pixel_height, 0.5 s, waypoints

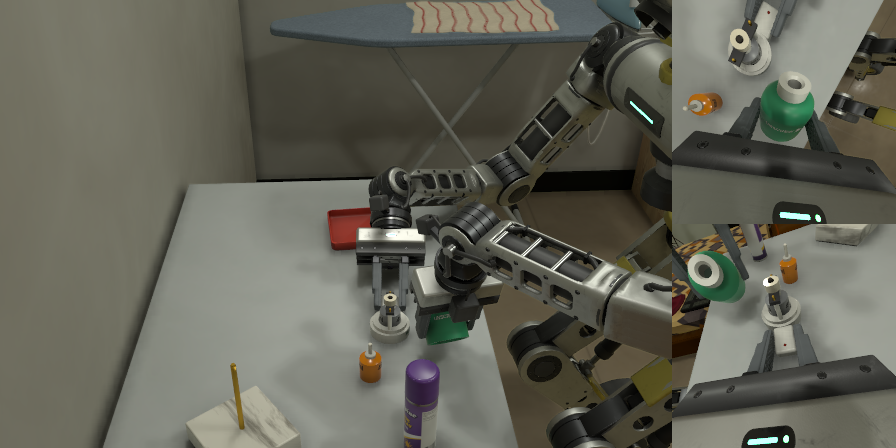R 62 750 920, -6 47 -88, -100 0 7, 27. L 134 710 817, -6 95 30, 98 0 21, 59. Base. Camera 769, -2 55 84, 100 3 0

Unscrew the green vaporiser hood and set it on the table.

R389301019500500500491 L447335050567473524492 B500500500
